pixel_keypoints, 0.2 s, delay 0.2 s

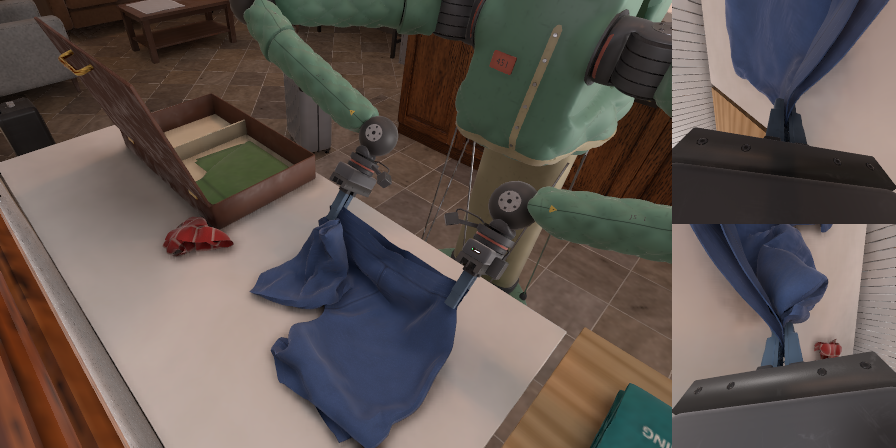R -5 -18 951, -48 86 18, -55 -13 -82, 4. L 224 146 772, -48 86 18, 55 13 83, 3. Base. Camera 736, 1 -74 -67

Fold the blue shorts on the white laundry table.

R536430559513494550509493557 L658538573627612562624612569 B500500500
